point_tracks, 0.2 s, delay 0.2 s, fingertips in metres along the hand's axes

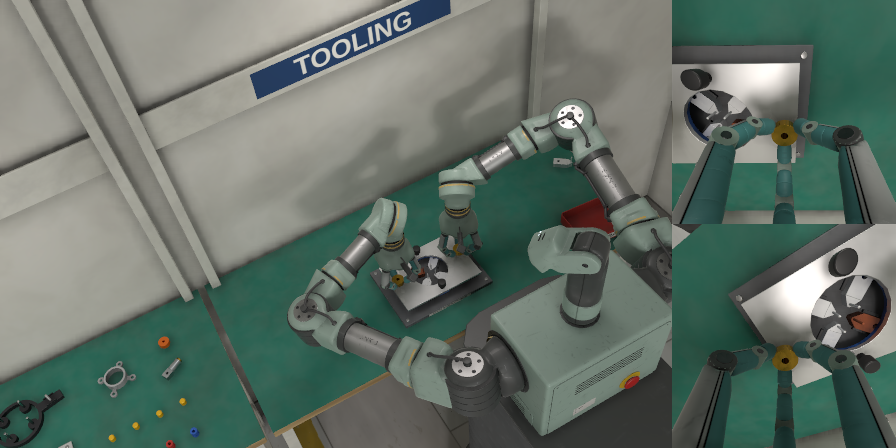R 309 60 1811, 16 63 76, -84 -32 43, 24, tips 0 -19 146, 18 10 147, -18 11 147. L 153 135 1780, 16 63 76, -55 70 -46, 24, tips 0 21 146, 17 -10 146, -18 -10 146. Base. Camera 1535, -16 -63 -76
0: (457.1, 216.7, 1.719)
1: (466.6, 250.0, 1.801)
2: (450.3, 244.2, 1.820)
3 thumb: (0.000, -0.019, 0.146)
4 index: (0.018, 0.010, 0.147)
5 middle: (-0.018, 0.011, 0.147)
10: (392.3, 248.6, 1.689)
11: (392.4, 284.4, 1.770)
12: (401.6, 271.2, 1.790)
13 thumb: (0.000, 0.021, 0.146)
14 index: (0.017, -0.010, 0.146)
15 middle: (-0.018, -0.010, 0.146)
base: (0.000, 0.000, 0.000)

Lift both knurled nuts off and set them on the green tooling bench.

0: (457.0, 216.8, 1.719)
1: (463.7, 249.1, 1.804)
2: (452.9, 245.2, 1.817)
3 thumb: (0.000, -0.013, 0.144)
4 index: (0.004, 0.005, 0.141)
5 middle: (-0.006, 0.007, 0.142)
10: (392.2, 248.9, 1.689)
11: (393.9, 282.4, 1.774)
12: (400.1, 273.7, 1.787)
13 thumb: (0.000, 0.012, 0.143)
14 index: (0.005, -0.003, 0.140)
15 middle: (-0.006, -0.002, 0.140)
